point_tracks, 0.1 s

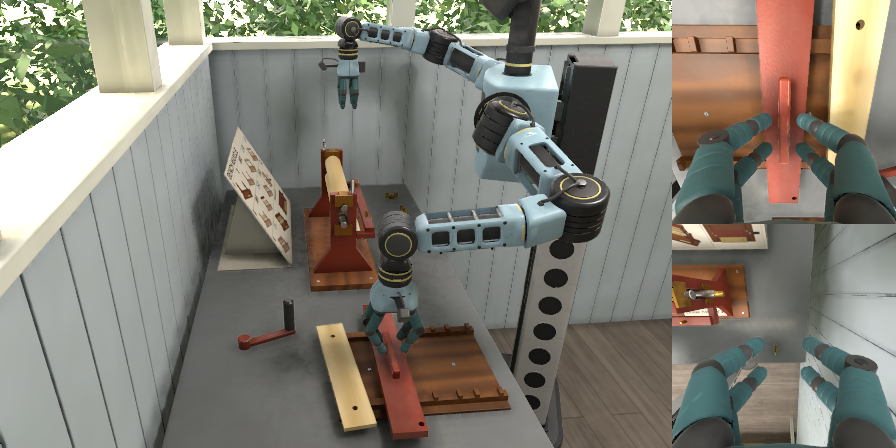R 37 -385 1670, 0 90 44, -9 -44 90, 38, tips 19 -28 131, 19 27 131, -19 27 131, -19 -27 131. L 104 218 992, 0 90 43, -100 4 -8, 25, tips 19 21 131, 19 -20 131, -19 -21 132, -19 21 132. Base. Camera 705, 0 -90 -44
0: (347.1, 61.9, 1.617)
1: (347.7, 103.2, 1.644)
2: (345.7, 99.0, 1.696)
3: (0.019, -0.028, 0.131)
4: (0.019, 0.027, 0.131)
5: (-0.019, 0.027, 0.131)
6: (-0.019, -0.027, 0.131)
10: (393.4, 284.9, 0.940)
11: (378.8, 339.9, 0.990)
12: (402.4, 338.5, 0.994)
13: (0.019, 0.021, 0.131)
14: (0.019, -0.020, 0.131)
15: (-0.019, -0.021, 0.132)
16: (-0.019, 0.021, 0.132)
base: (0.000, 0.000, 0.000)

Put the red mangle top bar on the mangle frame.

0: (347.1, 61.9, 1.617)
1: (347.7, 103.2, 1.643)
2: (345.7, 99.0, 1.696)
10: (393.0, 294.6, 0.949)
11: (378.3, 348.6, 1.000)
12: (401.9, 347.2, 1.003)
14: (0.019, -0.021, 0.131)
15: (-0.019, -0.022, 0.131)
16: (-0.019, 0.022, 0.132)
